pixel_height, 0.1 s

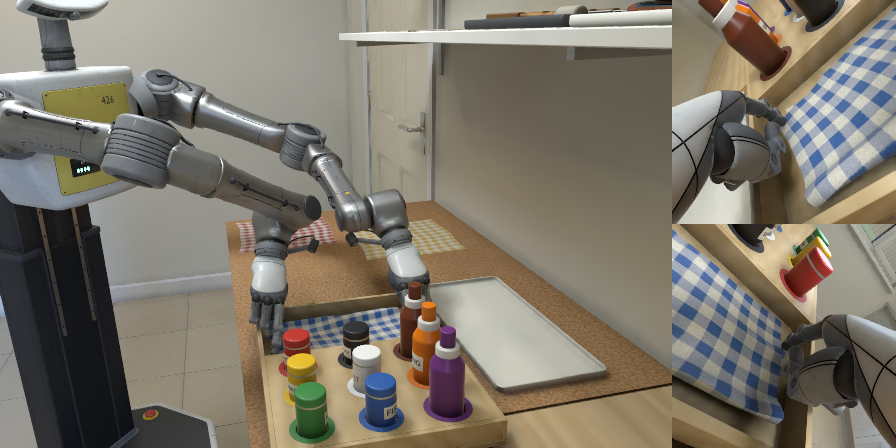R -154 551 992, -20 98 -9, 9 -7 -99, 0, tips 27 85 102, 31 119 132, 5 44 70, -11 41 63. L 129 553 1041, 16 99 -5, -22 8 97, 0, tips 27 -85 101, 31 -119 131, 6 -44 69, -10 -41 64. Base. Camera 568, -1 32 95, 100 4 0

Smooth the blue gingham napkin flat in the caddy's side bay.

R268335016501500500500t500500500i501500500m500500499r500500500 L411318013501500500500t500500500i500503501m500500500r500500500 B500500500
